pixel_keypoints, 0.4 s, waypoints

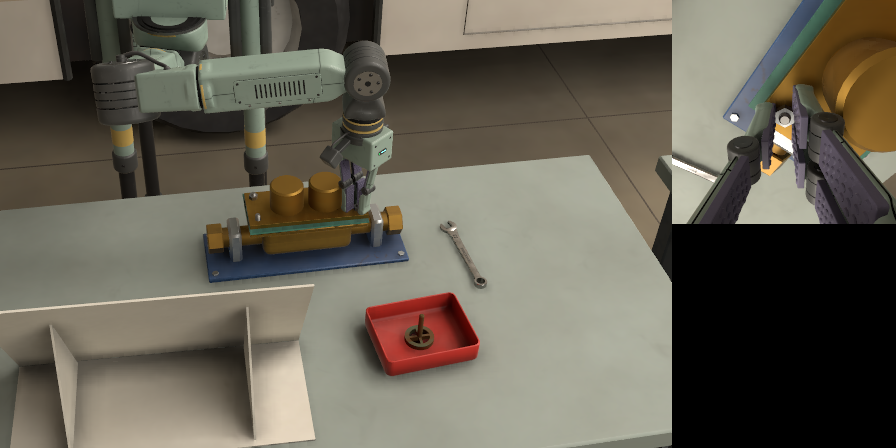R 37 -38 1606, -3 76 65, -73 -45 51, 11. Base. Camera 1130, 3 -76 -65

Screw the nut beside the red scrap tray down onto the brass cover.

R525375500530474496513452504 B500500500
